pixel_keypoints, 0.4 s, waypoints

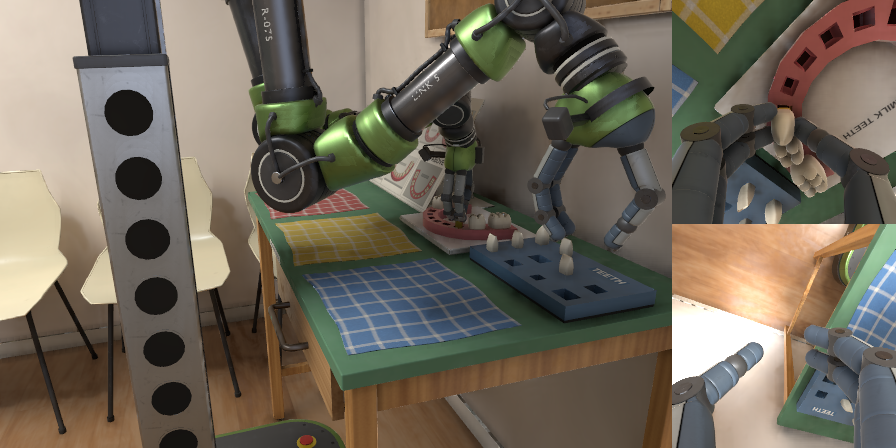R 257 5 535, 3 95 30, -66 -20 72, 35, tips 0 -26 145, 12 25 146, -12 26 146. L 247 -24 1047, 4 95 30, 54 -27 80, 11, tips 0 15 145, 12 -14 146, -12 -13 147. Base. Camera 1147, -4 -95 -30

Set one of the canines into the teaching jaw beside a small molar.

R762328500775514503725499497t500500500i500500500m500500500 L624399502623485498620488506t500486494i500513495m500513495 B500500500
